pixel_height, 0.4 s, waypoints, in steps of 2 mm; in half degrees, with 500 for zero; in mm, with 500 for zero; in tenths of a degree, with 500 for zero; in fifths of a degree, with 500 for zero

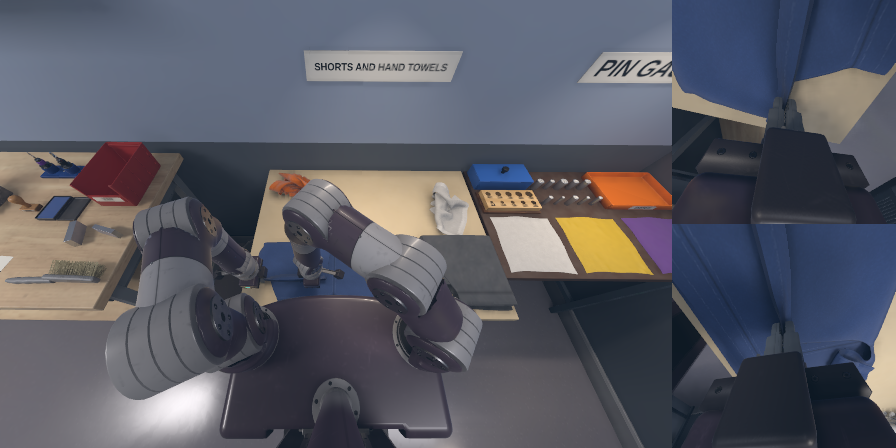R -74 788 259, 0 99 10, 0 -10 99, 6. L -270 788 258, -1 99 10, 0 10 -99, 7. Base. Head 0 58. Camera 1619, 0 85 53, 100 0 0

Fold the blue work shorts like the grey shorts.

R314278416500500500540 L259278416500500500542 B500500500
